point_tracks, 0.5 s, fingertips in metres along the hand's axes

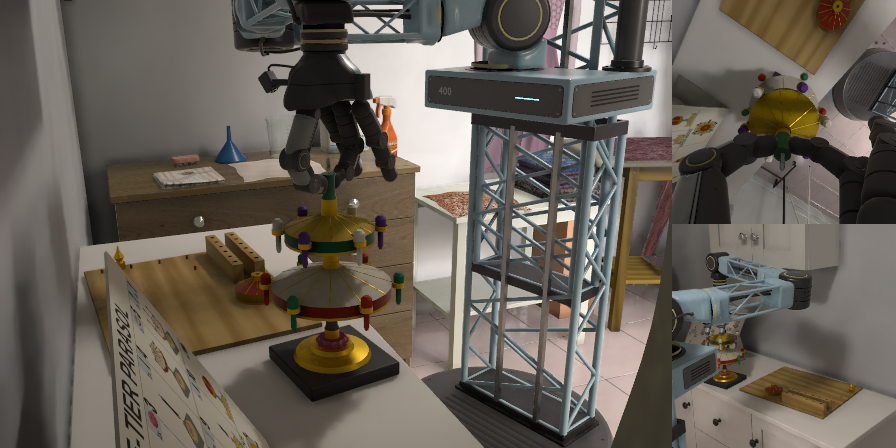R -12 -48 878, 2 96 29, 58 -25 78, 11, tips 0 -20 157, 30 112 167, 0 15 159, -30 112 167. Base. Camera 1283, -2 -95 -30
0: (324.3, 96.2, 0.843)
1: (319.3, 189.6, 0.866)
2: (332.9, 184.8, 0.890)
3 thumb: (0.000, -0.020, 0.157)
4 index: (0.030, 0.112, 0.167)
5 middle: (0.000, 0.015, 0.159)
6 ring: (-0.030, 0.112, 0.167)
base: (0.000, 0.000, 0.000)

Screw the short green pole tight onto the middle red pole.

0: (324.9, 97.5, 0.840)
1: (319.2, 189.1, 0.874)
2: (334.1, 188.3, 0.876)
3 thumb: (0.000, -0.013, 0.154)
4 index: (0.030, 0.097, 0.175)
5 middle: (0.000, 0.003, 0.153)
6 ring: (-0.030, 0.099, 0.175)
